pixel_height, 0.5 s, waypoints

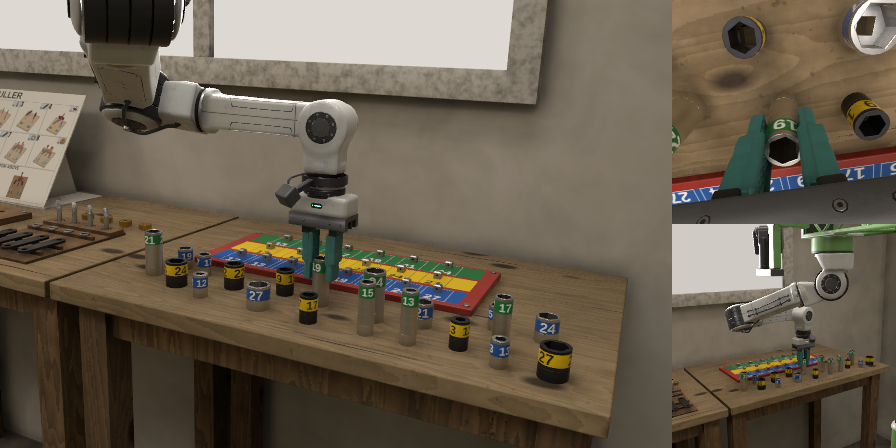R -9 312 973, 0 100 0, -91 0 42, 26. Base. Camera 356, 1 24 97, 100 -4 0

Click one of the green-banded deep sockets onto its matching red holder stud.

R329243080500495500474 B500500500
